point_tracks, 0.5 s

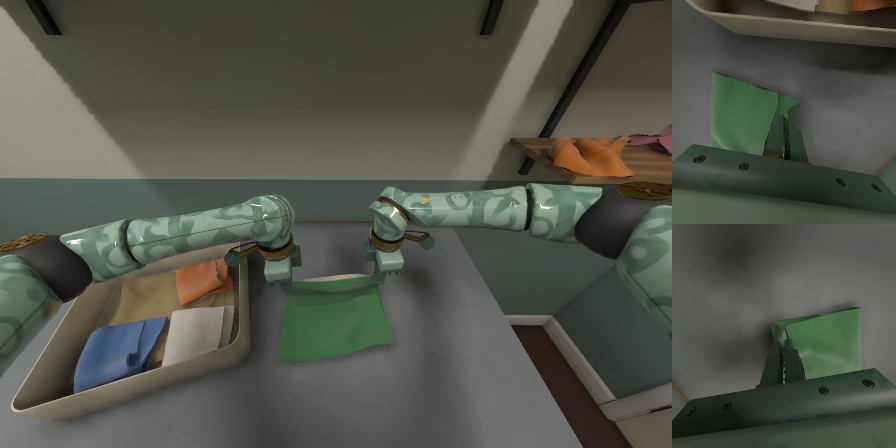R 109 128 568, 0 74 67, 12 67 -73, 4. L -119 143 538, 0 74 67, -15 -66 74, 4. Base. Head 0 40. Camera 559, 0 -77 -64
0: (385.1, 241.2, 0.487)
1: (376.7, 269.7, 0.577)
2: (379.1, 277.6, 0.559)
10: (276.6, 249.2, 0.458)
11: (285.5, 278.2, 0.547)
12: (285.4, 286.8, 0.529)
base: (0.000, 0.000, 0.000)
head: (0.001, 0.698)

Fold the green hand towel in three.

0: (391.5, 267.6, 0.446)
1: (381.1, 293.1, 0.536)
2: (383.7, 300.9, 0.522)
10: (272.4, 281.1, 0.412)
11: (282.6, 306.6, 0.502)
12: (282.7, 315.4, 0.487)
